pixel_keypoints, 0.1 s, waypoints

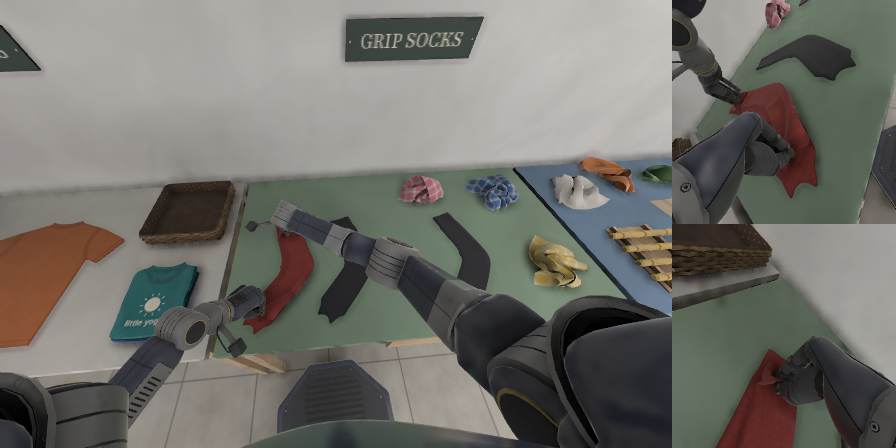R -182 25 828, 0 61 79, -31 -75 58, 0, tips 15 36 125, 20 50 125, 5 49 125, -12 47 121, -28 49 110. L -221 255 649, 0 61 79, -53 67 -52, 0, tips 12 -47 122, 21 -48 125, 2 -49 126, -12 -47 122, -28 -49 109. Base. Camera 1492, 0 -61 -79

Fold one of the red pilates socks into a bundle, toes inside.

R444475502451511501450505501t502513495i500501499m499507500r499509501l498510501 L409609497419637494427624501t504498498i500499500m502495499r499489501l498489502 B500500500
